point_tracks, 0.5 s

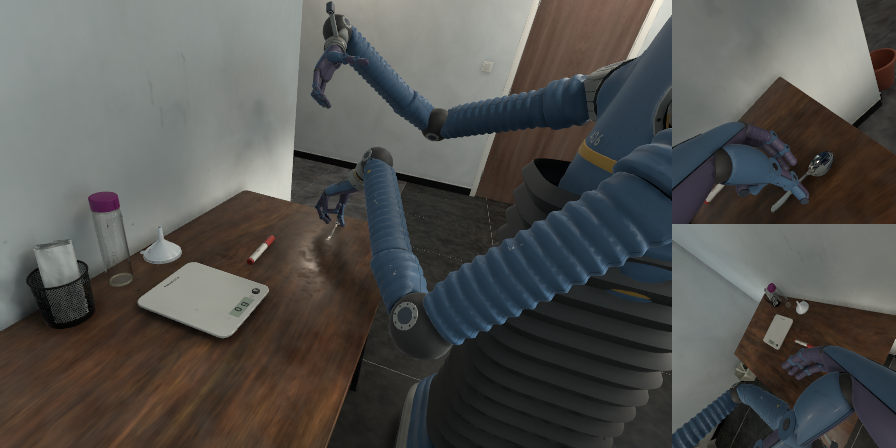R 22 -370 880, 47 66 -58, -76 64 11, 116, tips 15 -27 139, 23 111 142, 6 111 142, -11 112 137. L 0 -11 1068, -11 88 46, 94 24 -23, 31, tips 15 -19 144, 24 -65 142, 7 -65 142, -9 -32 71. Camera 521, 12 -88 -46
0: (322.5, 61.3, 0.950)
1: (363.9, 61.0, 0.873)
2: (323.6, 97.2, 0.887)
3: (0.015, -0.027, 0.139)
4: (0.023, 0.111, 0.142)
5: (0.006, 0.111, 0.142)
6: (-0.011, 0.112, 0.137)
10: (339.6, 183.7, 1.013)
11: (342.7, 221.5, 1.062)
12: (327.3, 217.5, 1.074)
13: (0.015, -0.019, 0.144)
14: (0.024, -0.065, 0.142)
15: (0.007, -0.065, 0.142)
16: (-0.009, -0.032, 0.071)

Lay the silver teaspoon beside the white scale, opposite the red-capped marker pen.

0: (322.6, 61.3, 0.950)
1: (364.0, 61.0, 0.873)
2: (323.6, 97.3, 0.888)
10: (338.7, 189.9, 1.023)
11: (338.9, 226.2, 1.075)
12: (329.4, 223.8, 1.082)
13: (0.015, -0.032, 0.144)
14: (0.023, -0.057, 0.140)
15: (0.006, -0.058, 0.140)
16: (-0.009, -0.032, 0.067)
